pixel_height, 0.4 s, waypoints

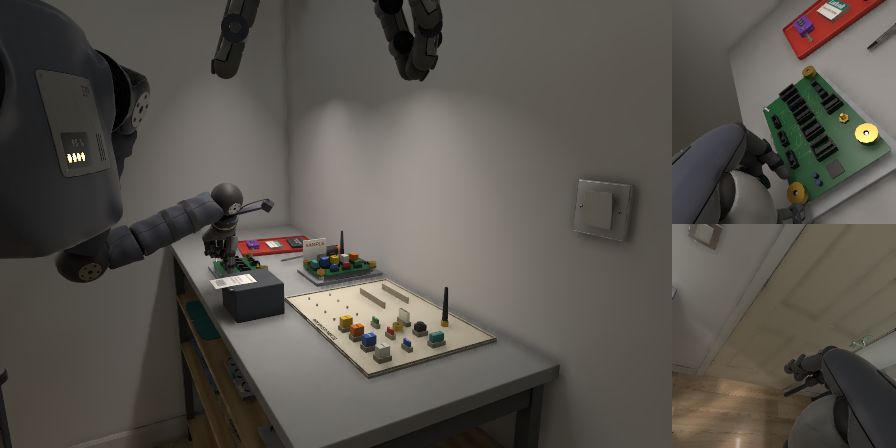R -10 -40 304, 0 100 0, 100 0 6, 96, tips 15 -12 123, 21 106 124, 4 106 125, -13 107 122, -28 104 102. L -278 361 1124, 1 100 0, 44 -1 -90, 16, tips 15 -26 124, 15 -68 125, 7 -44 71, -10 -39 64, -22 -40 58. Base. Camera 414, 0 21 98, 100 0 0

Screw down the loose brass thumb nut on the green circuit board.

R320058454 L228270043500466502499t500499500i499501500m499500502r500499502l501501502 B500500500
